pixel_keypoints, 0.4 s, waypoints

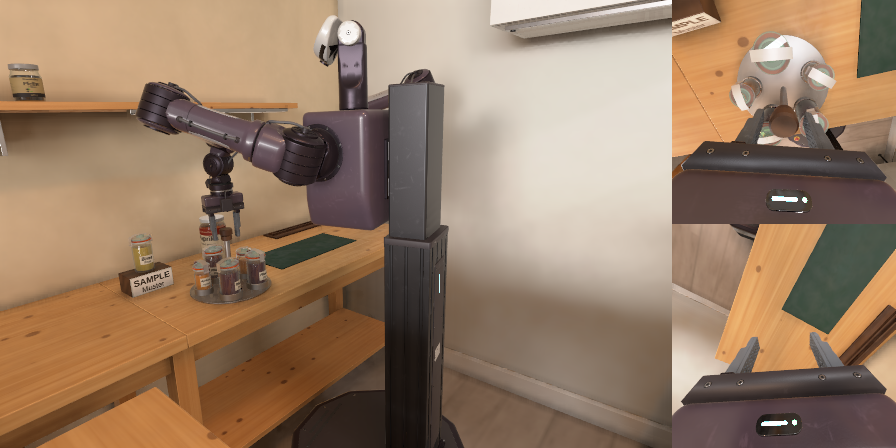R 68 -157 1639, 3 97 25, -99 0 13, 73. L -326 30 1226, 4 97 25, 85 -16 50, 56. Base. Camera 494, -3 -97 -25

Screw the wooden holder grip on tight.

R515394500 L386454500397511499384517501 B500500500
